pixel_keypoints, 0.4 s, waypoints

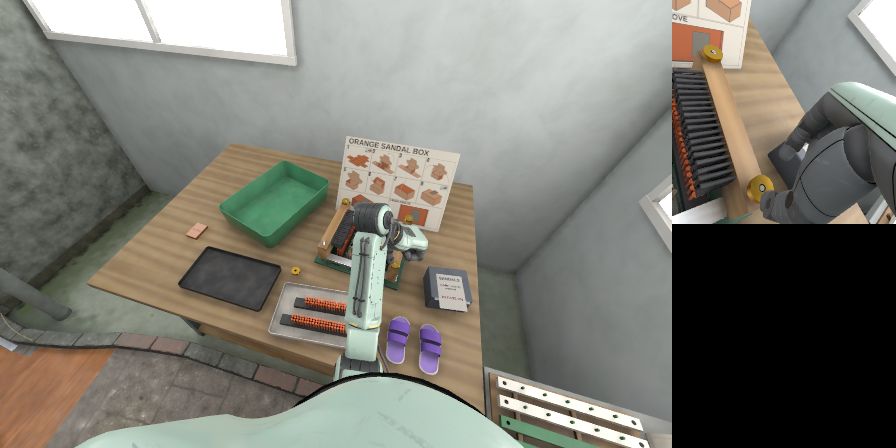R 191 98 804, 0 67 74, 94 -26 23, 23, tips 19 27 148, 20 86 151, 8 52 89, -13 49 79. Base. Head 28 48. Camera 811, 0 -67 -74

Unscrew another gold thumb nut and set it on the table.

R566520530553559528563554526t500500500i500500500m500500500r500500500 B500500500
